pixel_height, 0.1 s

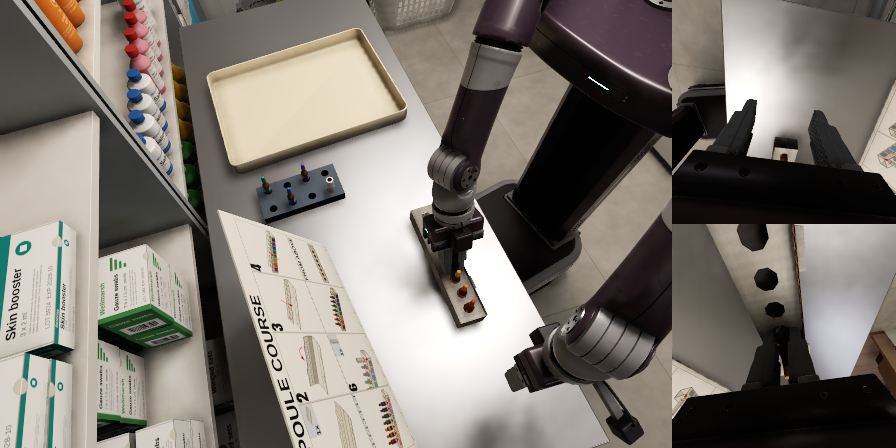R 158 744 312, 9 94 -34, 96 1 27, 15. L 242 672 99, 0 100 -1, -97 0 -25, 62. Base. Camera 794, -8 87 48, 100 9 0

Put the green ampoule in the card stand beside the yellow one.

R451263050500500500515 L535373122 B500500500
